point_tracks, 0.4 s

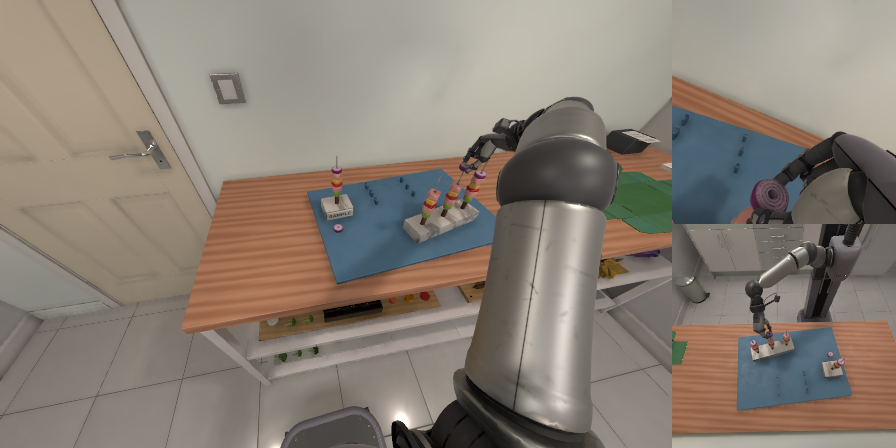R 346 -154 590, -37 61 70, 13 -71 69, 13, tips 13 22 104, 13 57 105, 5 38 53, -8 36 47. Base. Camera 546, 0 -70 -71
0: (507.9, 122.3, 0.506)
1: (468.2, 167.9, 0.578)
2: (464.7, 161.1, 0.601)
3: (0.013, 0.022, 0.104)
4: (0.013, 0.057, 0.105)
5: (0.005, 0.038, 0.053)
6: (-0.008, 0.036, 0.047)
base: (0.000, 0.000, 0.000)

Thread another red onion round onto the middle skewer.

0: (502.4, 132.8, 0.523)
1: (463.8, 174.4, 0.600)
2: (461.8, 170.3, 0.613)
3: (0.015, 0.047, 0.095)
4: (0.017, 0.032, 0.096)
